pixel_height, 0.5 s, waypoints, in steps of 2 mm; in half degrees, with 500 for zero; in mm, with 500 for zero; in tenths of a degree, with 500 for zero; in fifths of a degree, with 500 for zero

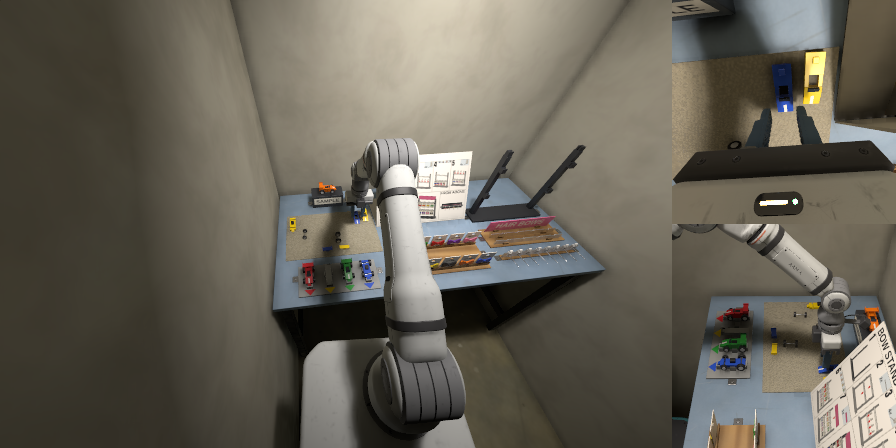R 95 711 708, 0 100 -2, 99 0 12, 32. Base. Head -3 48. Camera 1563, 0 74 67, 100 0 0

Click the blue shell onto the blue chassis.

R356211423501500500500
